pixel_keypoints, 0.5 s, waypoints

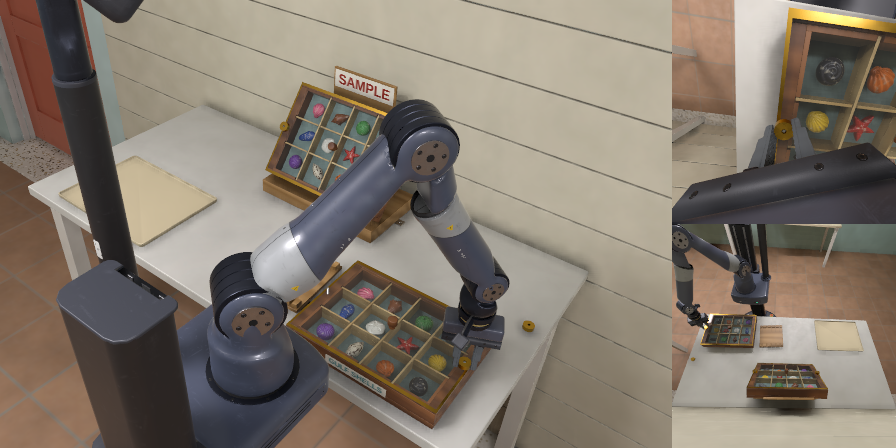R 258 274 1257, -3 79 61, -98 -16 16, 24. Base. Camera 1840, 3 -79 -61

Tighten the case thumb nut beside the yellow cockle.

R637640500640707499613698501 B500500500
